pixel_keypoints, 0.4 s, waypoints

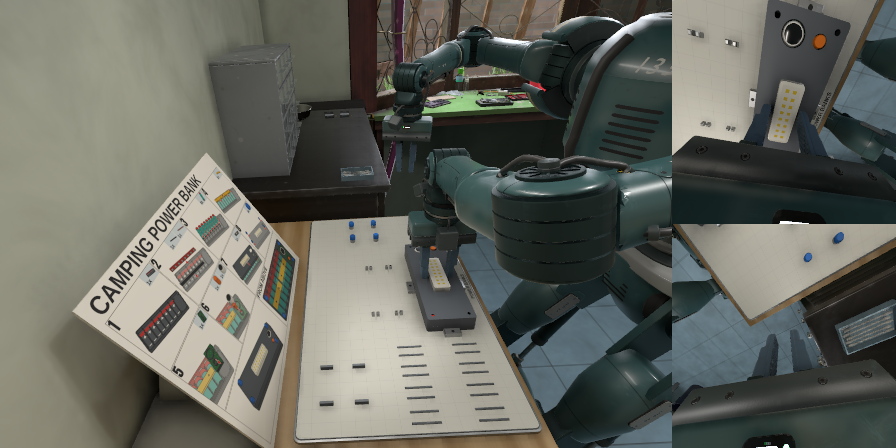R 173 -143 915, 5 85 52, -97 -9 24, 18. L 192 88 698, 5 85 52, 100 -6 -1, 37. Base. Camera 499, -5 -85 -52

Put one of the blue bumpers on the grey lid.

R553364433562440436542438439 L613454406 B500500500
